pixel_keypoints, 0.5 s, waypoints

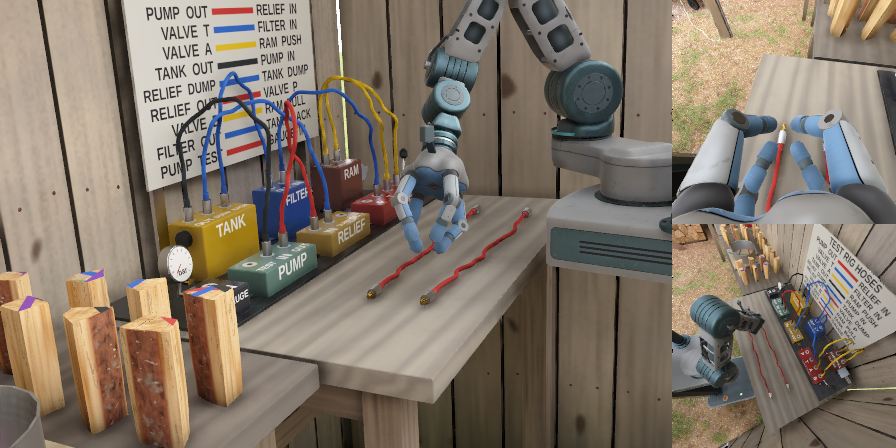R 145 22 1218, -18 87 -45, -47 33 82, 33, tips 0 -26 157, 26 0 157, 0 26 157, -26 0 157. Base. Camera 445, -7 -96 -26

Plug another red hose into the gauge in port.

R613494517602575513587589511m500500500r500500500 B500500500
